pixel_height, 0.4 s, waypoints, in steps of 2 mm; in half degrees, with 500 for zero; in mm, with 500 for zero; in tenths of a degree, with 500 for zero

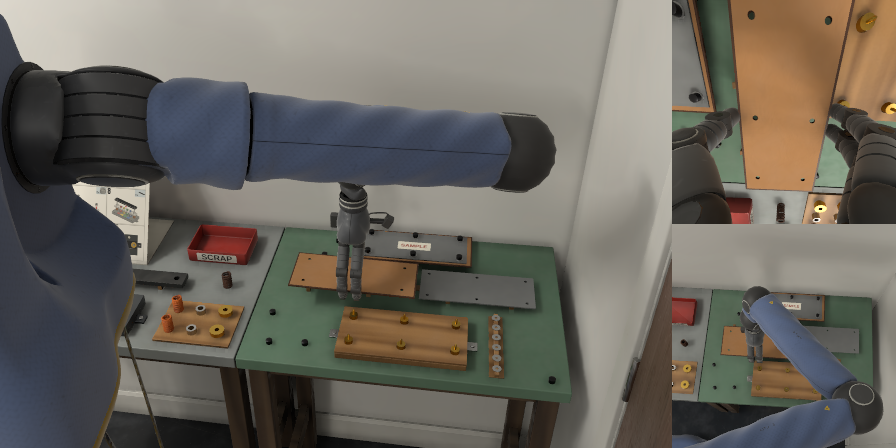R 13 1019 1265, 0 100 1, -17 1 -99, 116, tips 0 -70 177, 15 68 178, -15 69 178. Base. Camera 1909, -2 57 82, 100 3 0

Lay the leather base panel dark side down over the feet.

R387301445500500500485t500509501i500492501m500494501 B500500500
